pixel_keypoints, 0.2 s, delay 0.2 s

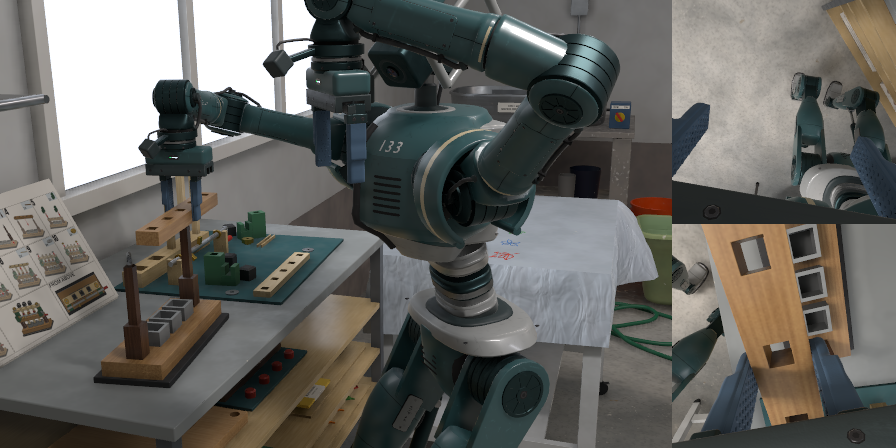R -277 -19 1444, 2 96 26, -98 -3 19, 40. L 4 -76 1023, 2 97 26, -34 -24 91, 110. Base. Camera 613, -2 -97 -26

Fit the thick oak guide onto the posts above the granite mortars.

R335385502352483503327482501 L500269500 B500500500
